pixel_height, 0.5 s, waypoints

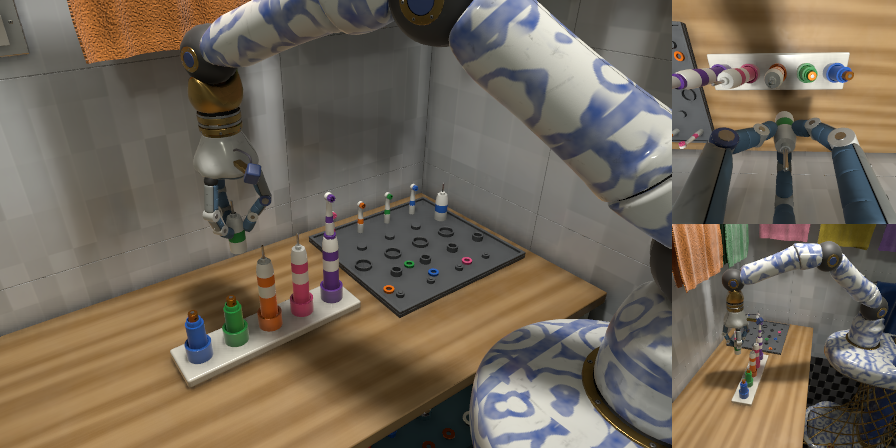R -161 383 674, 1 100 0, -100 1 -7, 19, tips 0 -17 146, 16 9 146, -15 9 145. Base. Camera 567, -1 50 87, 100 2 0

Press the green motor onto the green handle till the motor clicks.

R222258166500499500485t500521488i472484480m526485482
